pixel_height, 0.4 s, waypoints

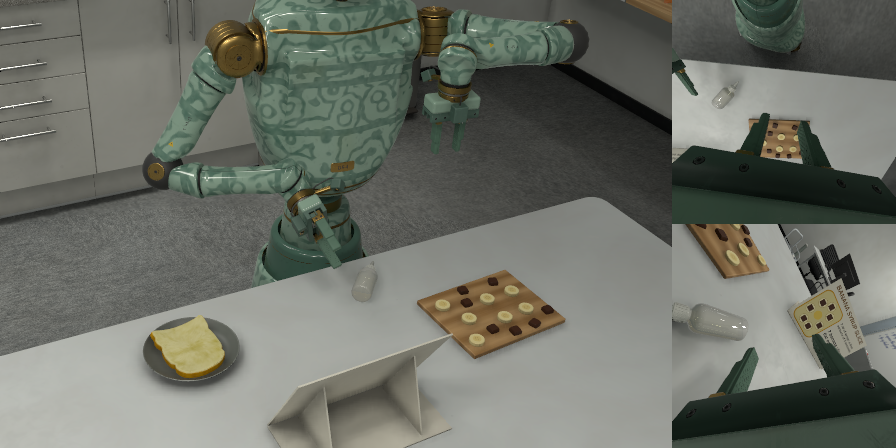R 57 1061 1494, 51 40 -76, -6 -87 -49, 76. L 287 887 1670, 0 100 0, 94 0 35, 40. Base. Camera 1176, 3 55 83, 100 -6 0

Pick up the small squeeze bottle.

R345256115494483563500 L445145290500500500500 B500500500
